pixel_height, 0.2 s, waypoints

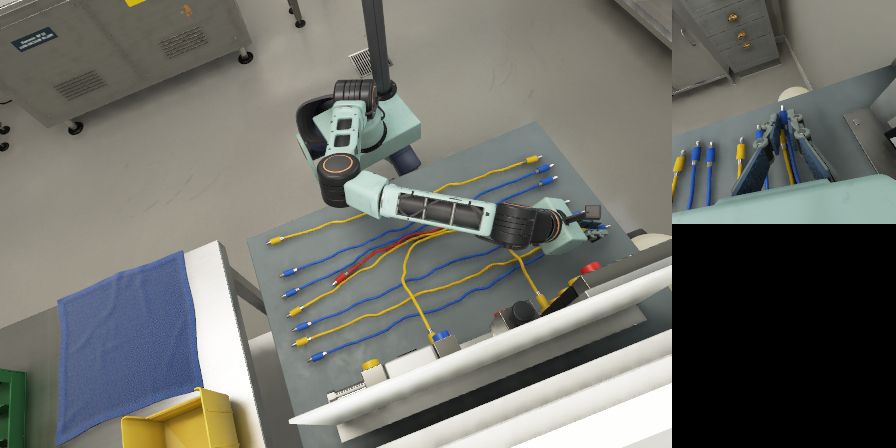R 387 879 377, 73 65 20, 27 0 -96, 13. Camera 934, -17 88 44, 98 19 0

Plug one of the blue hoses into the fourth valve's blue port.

R587225065500517500487
